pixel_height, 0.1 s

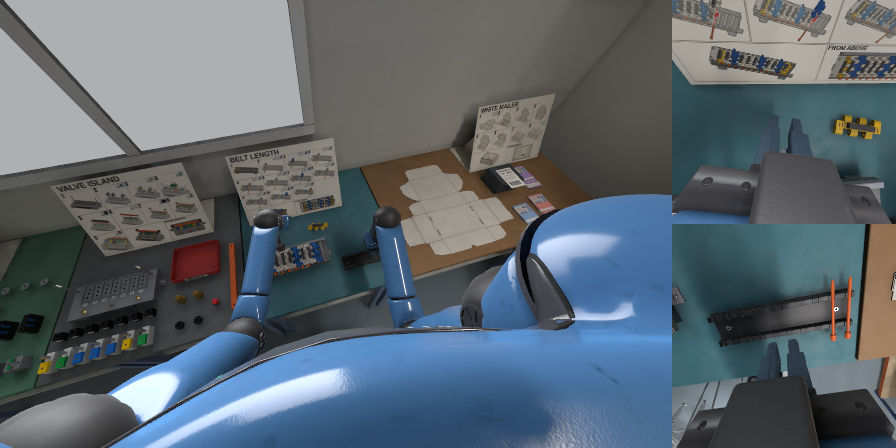R 143 763 351, -1 100 -1, 96 1 28, 13. L -216 768 478, -3 87 50, 100 0 7, 15. Base. Camera 848, 0 85 53, 100 0 0

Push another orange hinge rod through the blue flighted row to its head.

R387253076501500498500 L281223080
